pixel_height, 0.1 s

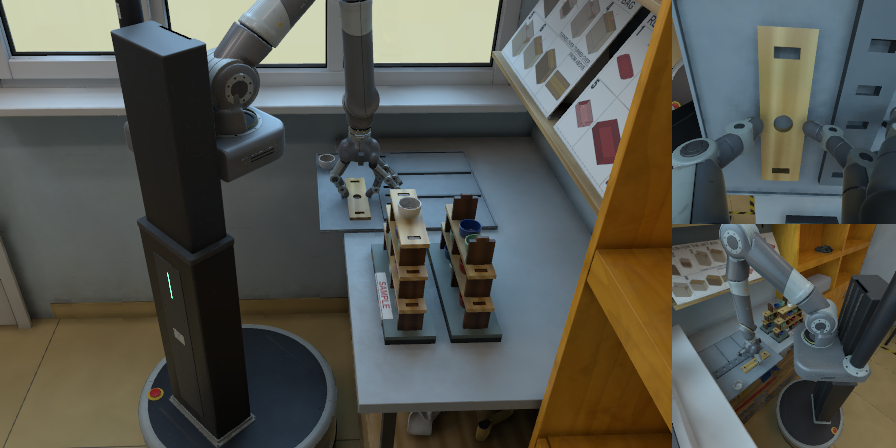R 73 979 1545, 0 100 0, 100 0 5, 46, tips 0 -36 175, 30 120 161, 0 33 177, -30 119 162. Base. Camera 1015, 1 58 82, 100 -1 0

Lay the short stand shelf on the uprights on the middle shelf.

R357190037500500500491t500503499i500499500m500494499r500498501 B500500500
